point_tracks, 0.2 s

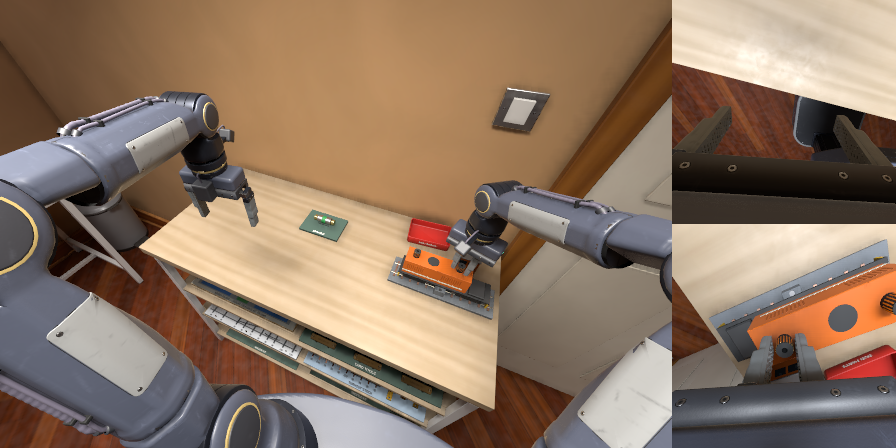R 316 108 688, 0 69 72, -73 -49 47, 23. L -235 -19 600, 0 70 72, 97 18 -17, 110. Base. Camera 683, 0 -69 -72
0: (478.7, 234.1, 0.602)
1: (469.0, 270.8, 0.678)
2: (452.7, 261.1, 0.698)
10: (209.6, 168.3, 0.514)
11: (254.9, 219.4, 0.589)
12: (201.4, 209.2, 0.611)
base: (0.000, 0.000, 0.000)

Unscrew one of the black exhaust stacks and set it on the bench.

0: (478.6, 234.5, 0.602)
1: (465.9, 273.0, 0.674)
2: (455.4, 259.5, 0.703)
10: (209.5, 168.3, 0.513)
11: (254.9, 219.4, 0.589)
12: (201.3, 209.2, 0.611)
